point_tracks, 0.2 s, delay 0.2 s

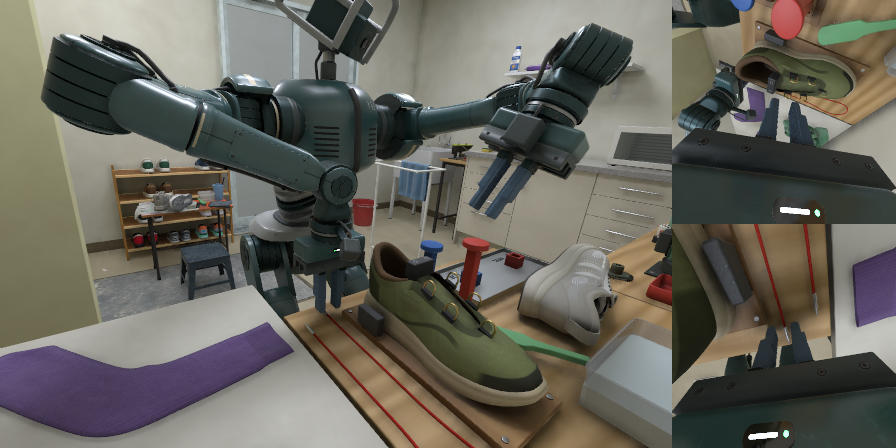R -14 135 551, -4 95 31, -84 13 -52, 20. L 206 -26 437, -49 84 24, 54 51 -67, 16. Base. Camera 1129, 5 -95 -31
0: (329.5, 235.9, 0.514)
1: (336.8, 297.9, 0.561)
2: (317.0, 304.0, 0.540)
10: (542.0, 124.2, 0.408)
11: (496.8, 210.2, 0.426)
12: (474.6, 198.0, 0.449)
base: (0.000, 0.000, 0.000)

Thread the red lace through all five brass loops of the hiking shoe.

0: (329.3, 238.3, 0.514)
1: (335.5, 300.4, 0.560)
2: (317.7, 305.9, 0.542)
10: (542.2, 124.3, 0.408)
11: (496.9, 210.3, 0.425)
12: (474.7, 198.1, 0.449)
